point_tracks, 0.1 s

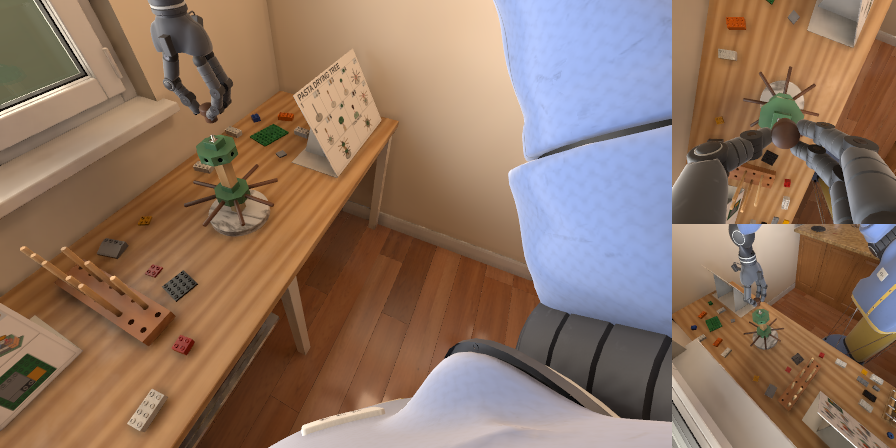R -295 -265 664, 1 65 76, 98 16 -15, 25, tips 0 -25 176, 15 25 177, -15 19 178. Base. Camera 688, 0 -65 -76
0: (182.7, 46.8, 0.573)
1: (195.1, 104.5, 0.667)
2: (213.1, 106.6, 0.661)
3: (0.000, -0.025, 0.176)
4: (0.015, 0.025, 0.177)
5: (-0.015, 0.019, 0.178)
base: (0.000, 0.000, 0.000)

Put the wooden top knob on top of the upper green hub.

0: (183.1, 48.7, 0.575)
1: (198.4, 106.3, 0.668)
2: (210.2, 107.7, 0.664)
3: (0.000, -0.012, 0.172)
4: (0.015, 0.011, 0.173)
5: (-0.015, 0.011, 0.175)
